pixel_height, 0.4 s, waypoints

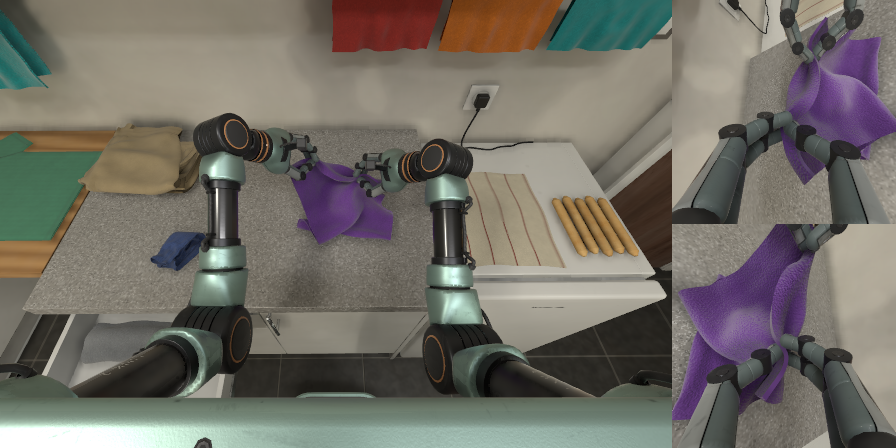R 61 536 495, -55 68 49, 0 -59 81, 0, tips 0 -9 143, 12 4 145, -12 7 146. L -58 494 509, 55 67 49, 0 59 -81, 0, tips 0 8 143, 12 0 143, -12 -6 145. Base. Head 0 56. Camera 829, 0 83 55, 100 0 0

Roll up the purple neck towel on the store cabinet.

R362170325501497503501t500511495i500493497m500489495 L309151374501502497500t500491495i500504498m500509495 B500500500
